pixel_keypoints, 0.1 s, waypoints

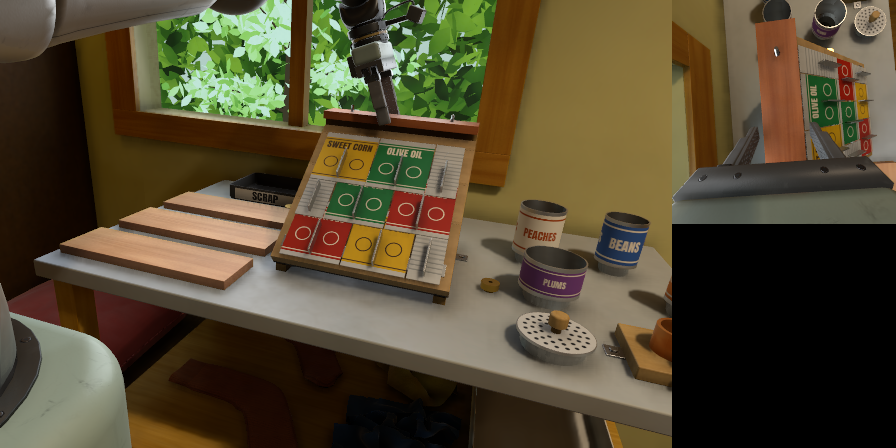R 94 -197 821, 28 92 27, -31 35 -88, 72. Base. Camera 326, 6 -94 -34

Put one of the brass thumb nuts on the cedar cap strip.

R535225496557323496546333496 B500500500
